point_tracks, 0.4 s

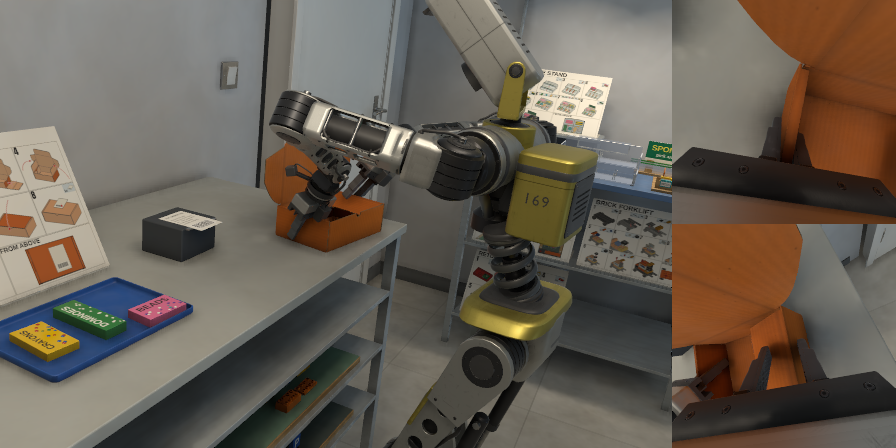R 42 -76 1735, -67 70 24, 50 20 84, 37. L -99 21 1573, -46 72 52, 58 -19 79, 9. Base. Camera 540, 10 -95 -31
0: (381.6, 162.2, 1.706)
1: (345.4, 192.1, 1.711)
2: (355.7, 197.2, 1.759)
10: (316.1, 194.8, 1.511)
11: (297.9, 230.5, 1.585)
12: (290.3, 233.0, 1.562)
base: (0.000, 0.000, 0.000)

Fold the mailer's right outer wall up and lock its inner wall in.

0: (374.1, 169.1, 1.692)
1: (343.9, 203.5, 1.724)
2: (353.8, 203.0, 1.763)
10: (315.7, 200.3, 1.514)
11: (295.9, 235.6, 1.584)
12: (290.7, 237.3, 1.568)
